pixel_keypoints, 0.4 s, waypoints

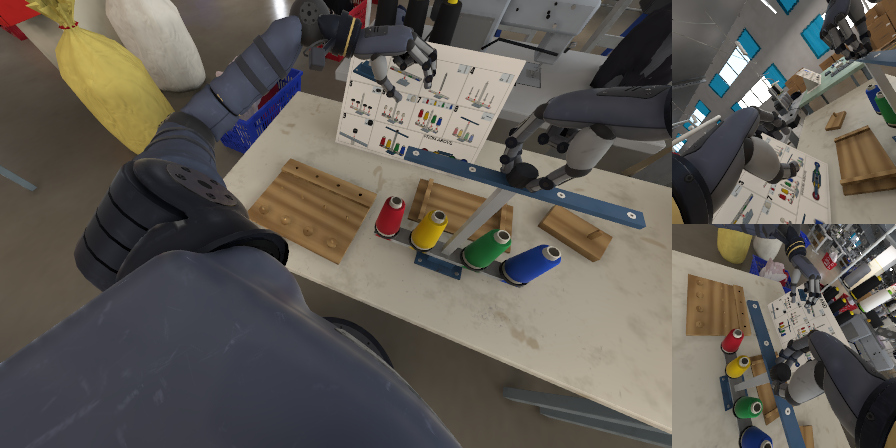R 257 -71 328, 0 49 87, -38 -81 45, 24, tips 14 26 124, 24 64 126, 6 65 125, -10 40 60, -21 40 54. L 151 -273 481, 60 47 65, -78 19 59, 44, tips 15 -17 125, 24 -77 125, 6 -76 125, -10 -40 66, -22 -39 60. Base. Head 44 60. Camera 559, 0 -50 -87

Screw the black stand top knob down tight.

R772291500685433512685410491t502513497i499492498m500493498r500500498l500501498 L545207501558309504592282497t500500500i500500500m500500500r500500500l500500500 B500500500 E499500
